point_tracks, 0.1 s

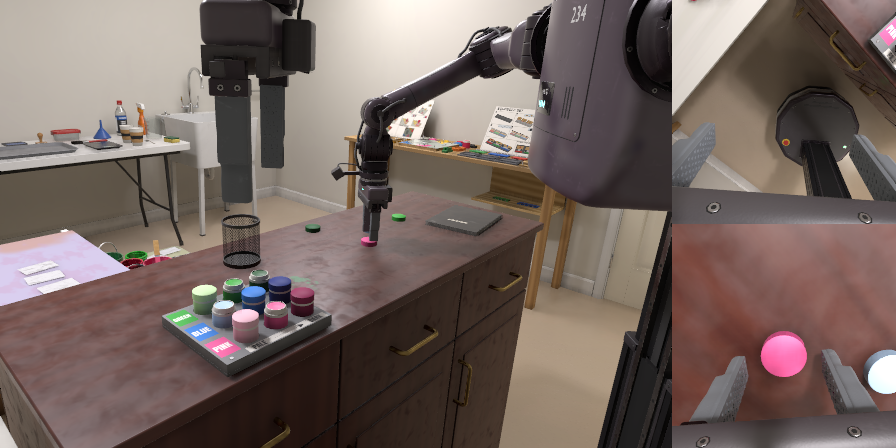R 84 18 1193, -4 95 32, -17 -32 93, 60. L -65 -46 401, -3 95 32, 8 -31 95, 110. Base. Camera 429, 3 -95 -32
0: (372.1, 182.5, 1.155)
1: (373.2, 235.9, 1.156)
2: (365.4, 225.0, 1.230)
10: (253.1, 8.2, 0.363)
11: (272.5, 152.8, 0.462)
12: (234.3, 186.1, 0.339)
base: (0.000, 0.000, 0.000)

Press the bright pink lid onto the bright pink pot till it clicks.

0: (371.7, 188.0, 1.158)
1: (372.6, 241.2, 1.159)
2: (364.9, 230.0, 1.234)
10: (252.5, 8.2, 0.363)
11: (272.3, 152.7, 0.462)
12: (234.0, 186.3, 0.340)
